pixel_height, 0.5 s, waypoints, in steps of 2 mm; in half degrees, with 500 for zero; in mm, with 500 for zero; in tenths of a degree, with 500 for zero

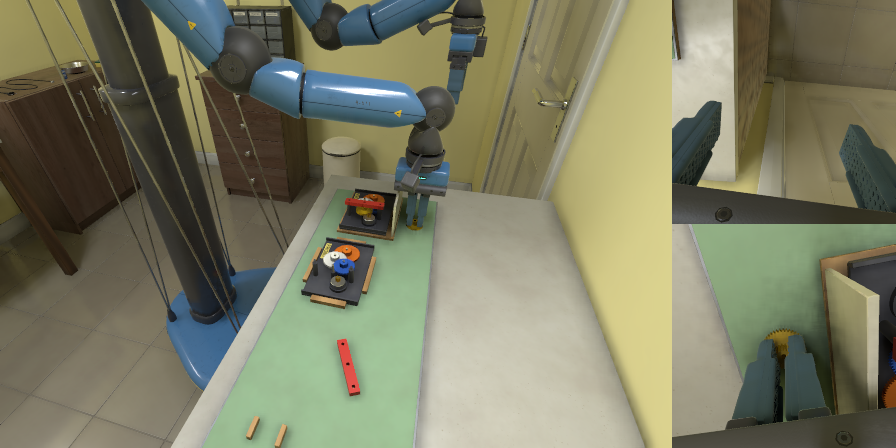R 156 429 585, 0 100 0, -96 0 27, 10. L 272 252 839, 0 100 0, 36 0 93, 94. Base. Camera 1312, -1 60 80, 100 2 0

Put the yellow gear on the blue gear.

R418179488500502499490 B500500500
